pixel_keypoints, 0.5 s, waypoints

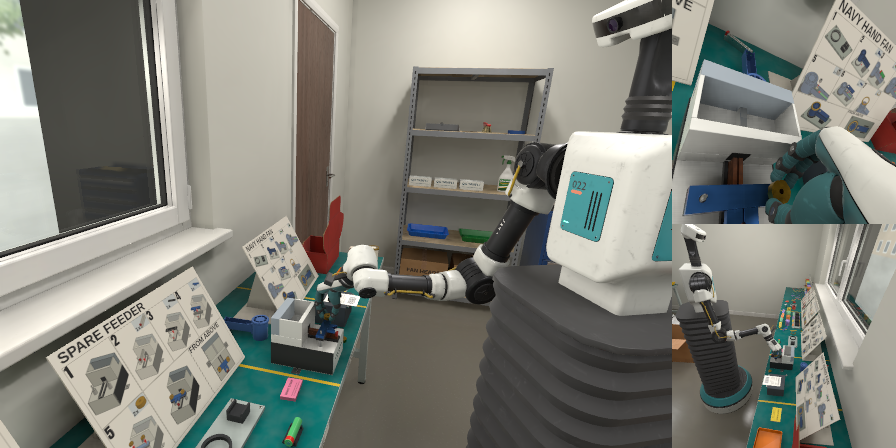R -23 265 1077, -4 96 28, -72 -22 66, 16, tips 16 31 124, 24 61 125, 6 63 125, -10 42 56, -22 42 51. Base. Camera 1424, 4 -96 -27

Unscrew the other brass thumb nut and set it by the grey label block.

R493577502495633515489633488t501522492i498489496m499488495r500500500l500500500 B500500500
